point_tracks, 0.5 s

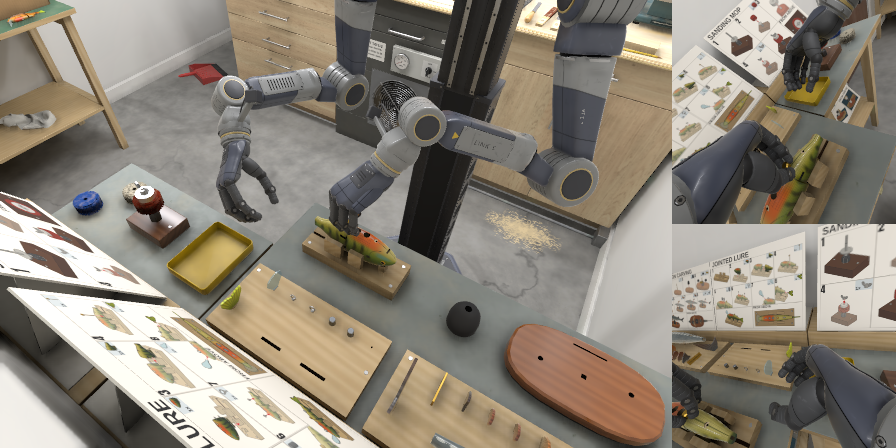R -143 -34 806, 61 76 24, -55 62 -56, 38, tips 15 20 124, 21 73 125, 4 73 125, -13 74 121, -28 76 110. L 21 -7 797, -6 67 74, 89 -29 34, 3, tips 15 -36 125, 21 -55 125, 4 -53 126, -12 -48 122, -28 -50 110. Base. Camera 1569, 2 -66 -75
0: (221.4, 157.3, 0.778)
1: (271.9, 196.9, 0.823)
2: (252.8, 214.5, 0.790)
3: (0.015, 0.020, 0.124)
4: (0.021, 0.073, 0.125)
5: (0.004, 0.073, 0.125)
6: (-0.013, 0.074, 0.121)
7: (-0.028, 0.076, 0.110)
10: (351.3, 172.2, 0.709)
11: (351.2, 217.6, 0.801)
12: (340.7, 221.0, 0.794)
13: (0.015, -0.036, 0.125)
14: (0.021, -0.055, 0.125)
15: (0.004, -0.053, 0.126)
16: (-0.012, -0.048, 0.122)
17: (-0.028, -0.050, 0.110)
base: (0.000, 0.000, 0.000)

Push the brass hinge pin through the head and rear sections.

0: (221.4, 157.4, 0.778)
1: (271.9, 197.0, 0.823)
2: (252.8, 214.6, 0.790)
6: (-0.012, 0.073, 0.121)
10: (351.3, 172.1, 0.709)
11: (352.7, 217.1, 0.802)
12: (339.3, 221.5, 0.792)
13: (0.015, -0.032, 0.125)
14: (0.021, -0.060, 0.126)
15: (0.003, -0.058, 0.126)
16: (-0.012, -0.052, 0.122)
17: (-0.028, -0.055, 0.110)
